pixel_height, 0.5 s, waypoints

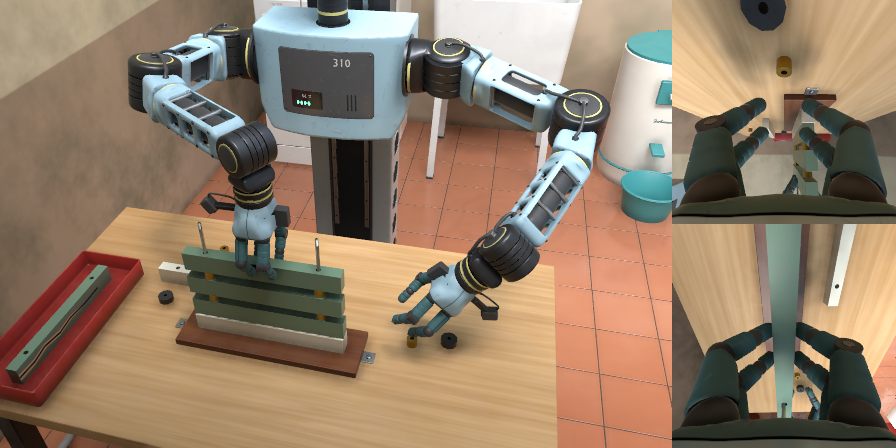R -143 656 772, 1 100 1, 26 -1 97, 16, tips 18 -16 130, 19 16 130, -19 16 130, -19 -16 130. L 100 763 756, -64 74 18, -27 0 -96, 36, tips 19 26 131, 19 -26 131, -19 -26 131, -19 26 131. Base. Camera 839, -2 60 80, 100 4 0

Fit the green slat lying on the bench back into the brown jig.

R263261189500500501507t500495500i500505500m500505500r500495500 L408313076500500500500t500501500i500500499m500500500r500500500 B500500500
